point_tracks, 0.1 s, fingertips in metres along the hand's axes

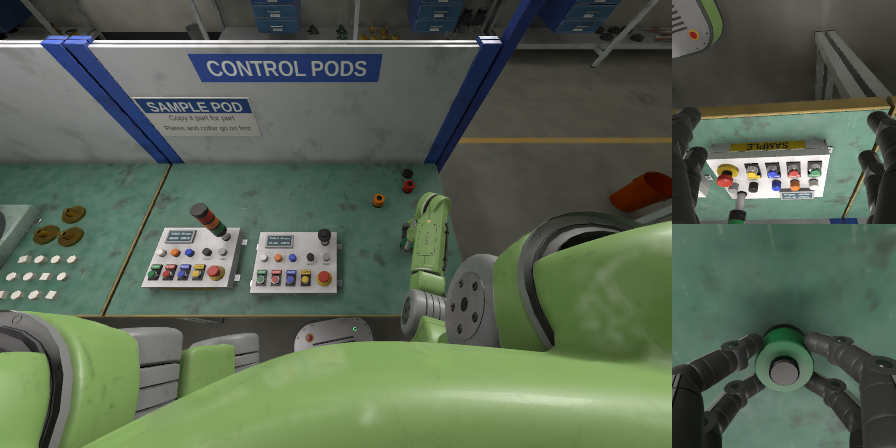R 280 72 865, 0 47 88, -17 87 -46, 32, tips 18 -24 147, 18 24 147, -18 24 147, -18 -23 147. L -587 346 552, 3 16 99, -99 -9 5, 126, tips 18 74 147, 18 -74 147, -18 -74 147, -18 74 147. Base. Head -10 62. Camera 834, 0 -47 -88
0: (417.6, 227.6, 0.759)
1: (407.6, 235.6, 0.877)
2: (407.3, 247.8, 0.853)
3 thumb: (0.018, -0.024, 0.147)
4 index: (0.018, 0.024, 0.147)
5 middle: (-0.018, 0.024, 0.147)
6 ring: (-0.018, -0.023, 0.147)
10: (29.8, 391.9, 0.434)
11: (69.1, 359.8, 0.556)
12: (125.0, 367.1, 0.549)
13 thumb: (0.018, 0.074, 0.147)
14 index: (0.018, -0.074, 0.147)
15 middle: (-0.018, -0.074, 0.147)
16 ring: (-0.018, 0.074, 0.147)
base: (0.000, 0.000, 0.000)
head: (-0.176, 1.082)

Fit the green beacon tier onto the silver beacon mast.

0: (417.7, 227.8, 0.759)
1: (407.6, 237.9, 0.872)
2: (407.4, 245.7, 0.857)
3 thumb: (0.018, -0.004, 0.140)
4 index: (0.018, -0.002, 0.137)
5 middle: (-0.018, 0.000, 0.138)
6 ring: (-0.018, 0.001, 0.137)
10: (29.8, 392.0, 0.434)
11: (69.1, 359.8, 0.556)
12: (125.0, 367.1, 0.549)
